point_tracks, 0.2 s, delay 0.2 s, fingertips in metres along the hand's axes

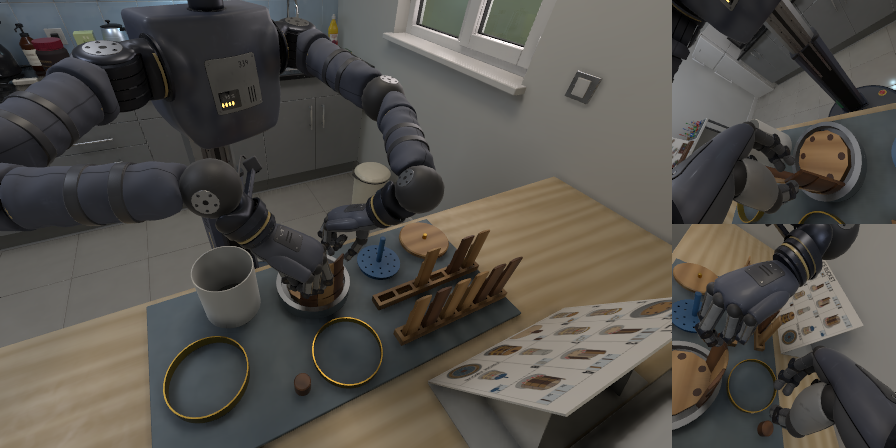R -56 100 525, -4 74 67, 100 9 -3, 18, tips 15 31 125, 24 63 126, 7 63 125, -10 40 66, -21 39 60. L 10 55 636, -18 80 57, 86 41 -31, 18, tips 15 -31 125, 24 -63 126, 6 -64 126, -10 -41 65, -21 -39 59. Base. Camera 1530, 5 -74 -67
0: (299.0, 230.7, 0.445)
1: (290.2, 281.7, 0.526)
2: (312.6, 283.8, 0.525)
3 thumb: (0.015, 0.031, 0.125)
4 index: (0.024, 0.063, 0.126)
5 middle: (0.007, 0.063, 0.125)
6 ring: (-0.010, 0.040, 0.066)
7 little: (-0.021, 0.039, 0.060)
10: (352.5, 199.9, 0.567)
11: (348.2, 254.1, 0.630)
12: (332.0, 246.0, 0.641)
13 thumb: (0.015, -0.031, 0.125)
14 index: (0.024, -0.063, 0.126)
15 middle: (0.006, -0.064, 0.126)
16 ring: (-0.010, -0.041, 0.065)
17 little: (-0.021, -0.039, 0.059)
base: (0.000, 0.000, 0.000)

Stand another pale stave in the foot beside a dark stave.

0: (299.6, 230.6, 0.445)
1: (290.7, 281.6, 0.526)
2: (313.0, 283.7, 0.525)
4 index: (0.023, 0.062, 0.126)
7 little: (-0.021, 0.039, 0.059)
10: (372.1, 189.6, 0.565)
11: (371.8, 242.7, 0.634)
12: (353.1, 241.4, 0.631)
13 thumb: (0.015, -0.031, 0.124)
16 ring: (-0.010, -0.041, 0.066)
17 little: (-0.021, -0.039, 0.060)
